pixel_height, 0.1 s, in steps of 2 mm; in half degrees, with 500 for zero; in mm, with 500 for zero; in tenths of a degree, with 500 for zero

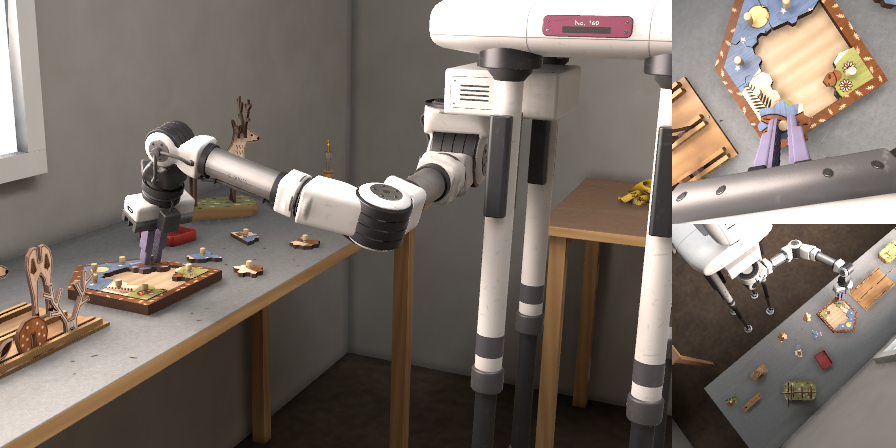R -322 445 1472, -24 93 27, 75 0 66, 10. Base. Camera 1385, 0 25 97, 100 -1 0

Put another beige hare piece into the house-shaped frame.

R147252470500521500490 B500500500
